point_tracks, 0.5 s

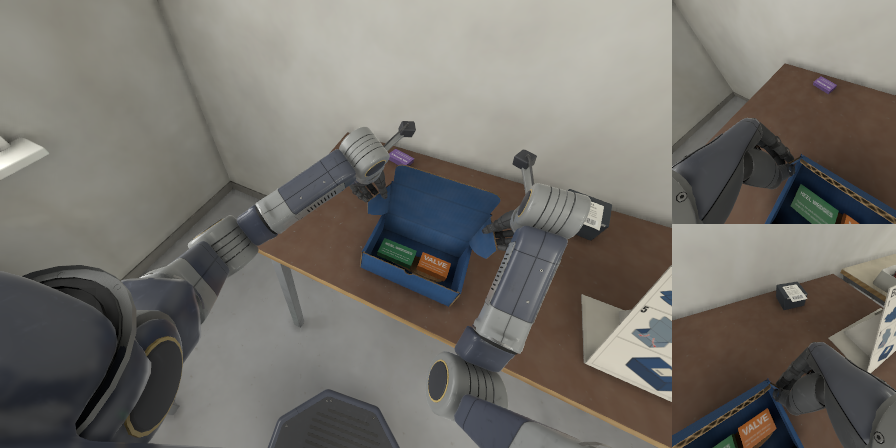R 356 14 623, -29 23 93, 95 -1 30, 0, tips 15 36 124, 17 50 125, 4 51 124, -12 50 122, -27 48 109. L 116 -81 699, 48 55 68, 40 56 -73, 0, tips 16 -37 125, 21 -51 125, 4 -53 124, -13 -52 122, -28 -49 109. Base. Camera 1481, 0 -62 -78
0: (544.0, 215.3, 0.512)
1: (487.9, 229.1, 0.620)
2: (494.8, 228.9, 0.626)
3: (0.015, 0.036, 0.124)
4: (0.017, 0.050, 0.125)
5: (0.004, 0.051, 0.124)
6: (-0.012, 0.050, 0.122)
7: (-0.027, 0.048, 0.109)
10: (360.5, 157.6, 0.618)
11: (382.3, 193.0, 0.692)
12: (378.2, 189.3, 0.707)
13: (0.016, -0.037, 0.125)
14: (0.021, -0.051, 0.125)
15: (0.004, -0.053, 0.124)
16: (-0.013, -0.052, 0.122)
17: (-0.028, -0.049, 0.109)
base: (0.000, 0.000, 0.000)

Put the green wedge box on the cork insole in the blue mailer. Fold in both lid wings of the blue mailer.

0: (536.3, 231.3, 0.509)
1: (482.2, 229.7, 0.623)
2: (489.0, 233.0, 0.627)
3: (0.018, 0.066, 0.111)
4: (0.019, 0.036, 0.119)
5: (0.005, 0.046, 0.122)
6: (-0.012, 0.048, 0.120)
10: (355.4, 171.7, 0.614)
11: (385.2, 196.4, 0.689)
12: (379.2, 195.0, 0.704)
13: (0.018, -0.067, 0.111)
14: (0.020, -0.039, 0.120)
15: (0.005, -0.048, 0.122)
16: (-0.013, -0.050, 0.120)
17: (-0.027, -0.049, 0.109)
